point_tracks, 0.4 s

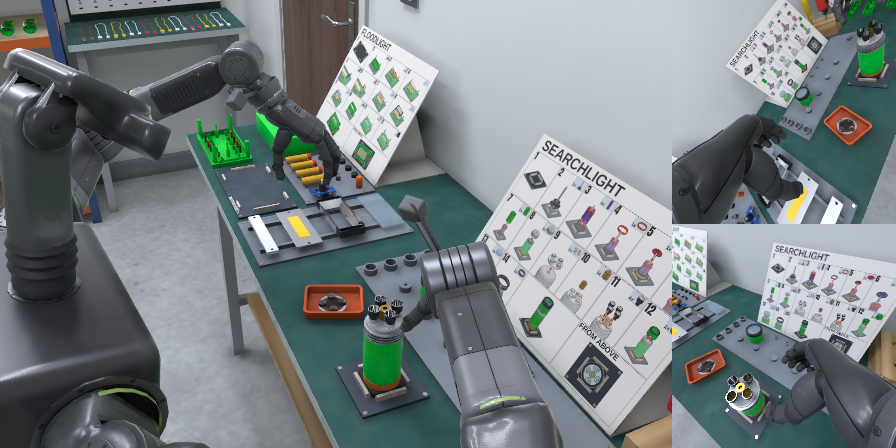R 129 122 867, -38 51 77, 81 -22 55, 68, tips 15 6 124, 21 89 125, 4 89 125, -13 89 122, -28 91 109. L -58 -88 1164, 0 85 53, -99 -9 14, 70, tips 15 -5 124, 21 -89 126, 4 -89 126, -13 -90 122, -27 -88 109. Base. Camera 1533, 0 -85 -53
0: (480.4, 273.3, 0.775)
1: (406.5, 323.7, 0.843)
2: (453.9, 304.6, 0.891)
3: (0.015, 0.006, 0.124)
4: (0.021, 0.089, 0.125)
5: (0.004, 0.089, 0.125)
6: (-0.013, 0.089, 0.122)
7: (-0.028, 0.091, 0.109)
10: (300.9, 111.7, 1.101)
11: (278.6, 172.3, 1.170)
12: (327.2, 176.1, 1.158)
13: (0.015, -0.005, 0.124)
14: (0.021, -0.089, 0.126)
15: (0.004, -0.089, 0.126)
16: (-0.013, -0.090, 0.122)
17: (-0.027, -0.088, 0.109)
base: (0.000, 0.000, 0.000)

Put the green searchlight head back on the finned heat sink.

0: (499.9, 322.1, 0.796)
1: (407.7, 343.3, 0.854)
2: (444.3, 315.9, 0.913)
4: (0.021, 0.088, 0.125)
5: (0.004, 0.088, 0.125)
7: (-0.027, 0.090, 0.109)
10: (354.2, 134.4, 1.074)
11: (328.5, 194.3, 1.146)
12: (378.6, 199.6, 1.130)
14: (0.021, -0.090, 0.126)
17: (-0.028, -0.092, 0.108)
